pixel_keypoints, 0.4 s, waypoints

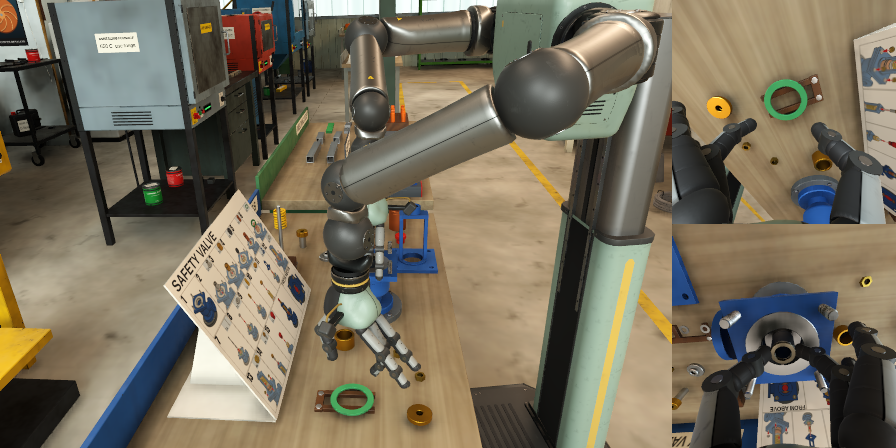R 72 70 1115, 2 92 39, -9 39 -92, 24, tips 0 -23 145, 23 78 145, 0 19 146, -23 77 145. L 29 228 865, 5 91 41, -86 -18 49, 64, tips 0 42 145, 23 -103 129, 0 -40 146, -23 -101 130. Base. Camera 1434, -4 -91 -40

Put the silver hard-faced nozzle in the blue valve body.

R532470500532537509531557492t500488500i500512493m500512500r500512494 L514610500494689501539713499t500500500i500500500m500500500r500498498 B500500500
